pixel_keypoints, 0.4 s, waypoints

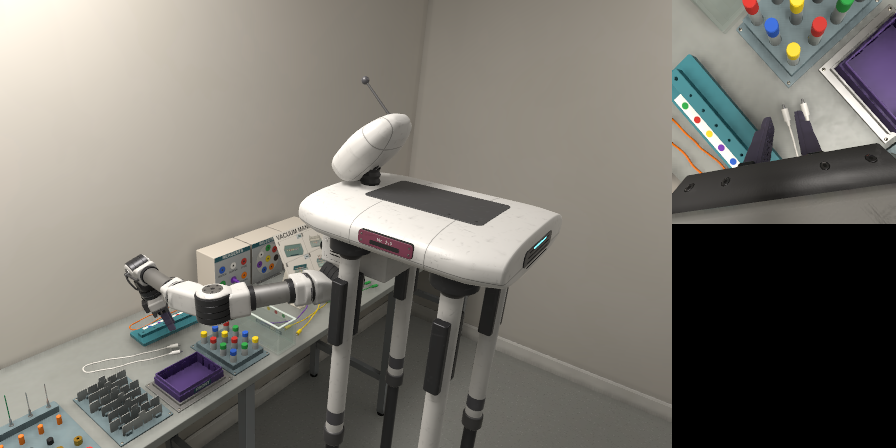R -531 321 1546, 28 85 45, 37 33 -86, 29. Base. Camera 966, 6 -93 -35

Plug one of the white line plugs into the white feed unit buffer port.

R309648511335671516337684518 B500500500
